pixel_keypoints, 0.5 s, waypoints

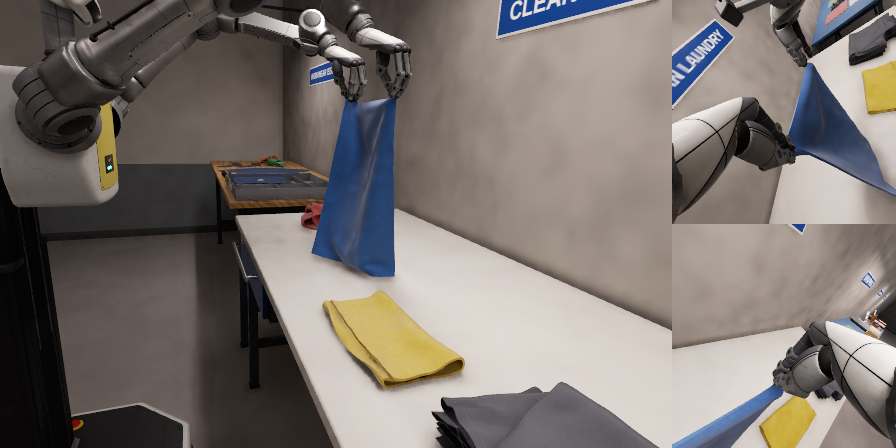R 140 -306 939, 16 94 31, 81 5 -58, 0, tips 17 41 134, 23 50 134, 9 53 136, -11 51 131. L 44 -360 1153, 16 94 31, -82 -5 57, 0, tips 17 -39 136, 24 -51 135, 5 -54 135, -11 -52 131. Base. Camera 1227, 3 -97 -24

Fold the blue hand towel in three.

R553175484557262486565259486t503528487i496486493m497489494r500500499 L512207495515277499524275494t504466485i496514493m500508496r500499500 B500500500
